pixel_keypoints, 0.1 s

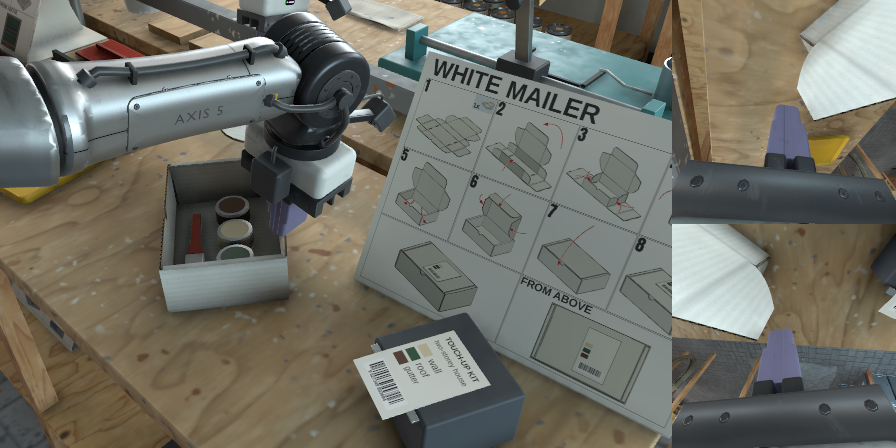R -48 -8 680, -16 69 71, 76 54 -35, 0. L -95 -239 975, -12 87 48, -61 32 -73, 0. Base. Camera 604, 0 -79 -62

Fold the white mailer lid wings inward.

R495329527466462520486479521 L454136489441260490451257490 B500500500
